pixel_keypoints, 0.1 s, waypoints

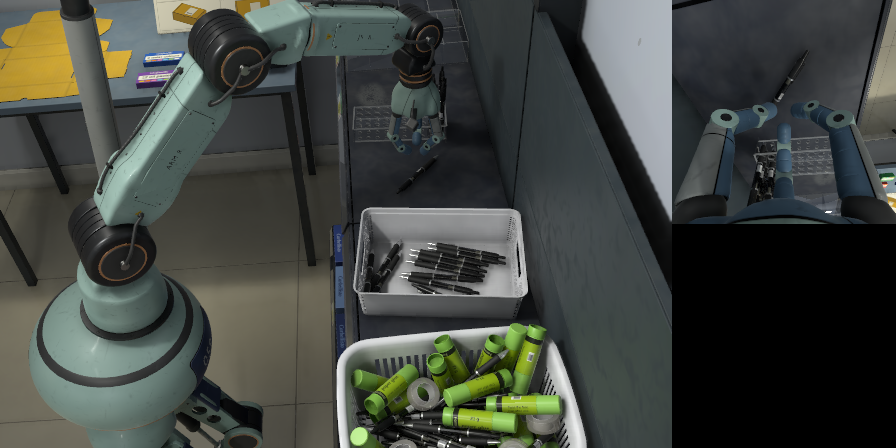R 156 -154 1490, 8 72 69, -78 -38 49, 20, tips 0 -18 146, 15 9 146, -15 9 146. Base. Camera 1012, -8 -71 -69

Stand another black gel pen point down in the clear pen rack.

R574331515585410513566398516t500498501i502501501m499501501 B500500500
